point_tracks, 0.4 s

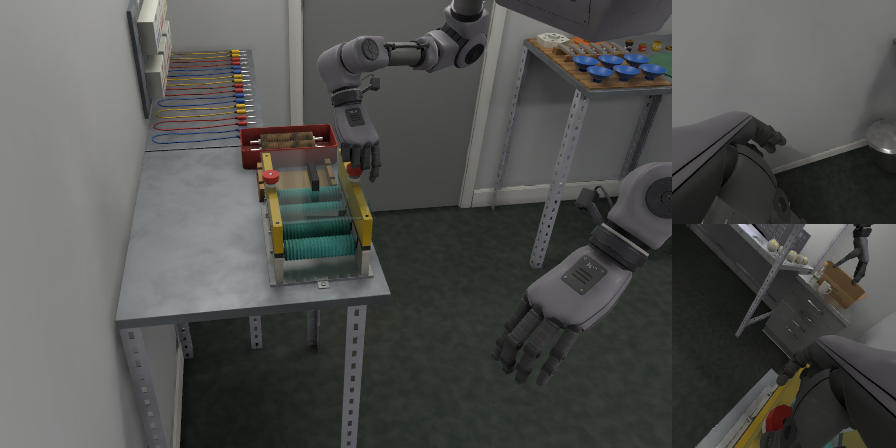R 56 -116 1296, -3 81 58, 39 54 -75, 35, tips 14 11 124, 23 78 126, 5 43 74, -11 40 66, -27 37 59. L 255 147 755, -2 81 58, 88 -25 39, 96, tips 15 12 123, 26 -105 124, 5 -106 125, -16 -106 122, -40 -102 103. Base. Camera 836, 2 -81 -58
0: (364.5, 116.9, 1.227)
1: (356.1, 162.4, 1.317)
2: (366.9, 174.7, 1.276)
3: (0.014, 0.011, 0.124)
4: (0.023, 0.078, 0.126)
5: (0.005, 0.043, 0.074)
6: (-0.011, 0.040, 0.066)
7: (-0.027, 0.037, 0.059)
10: (563.6, 266.5, 0.685)
11: (574.2, 326.2, 0.778)
12: (503.9, 357.0, 0.732)
13: (0.015, 0.012, 0.123)
14: (0.026, -0.105, 0.124)
15: (0.005, -0.106, 0.125)
16: (-0.016, -0.106, 0.122)
17: (-0.040, -0.102, 0.103)
base: (0.000, 0.000, 0.000)

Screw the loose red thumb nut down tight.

0: (366.5, 125.4, 1.198)
1: (358.5, 172.1, 1.285)
2: (368.4, 183.5, 1.249)
3: (0.015, 0.018, 0.125)
5: (0.005, 0.044, 0.074)
6: (-0.012, 0.040, 0.066)
7: (-0.027, 0.038, 0.059)
10: (564.2, 266.6, 0.685)
11: (574.7, 326.4, 0.777)
12: (504.4, 357.3, 0.732)
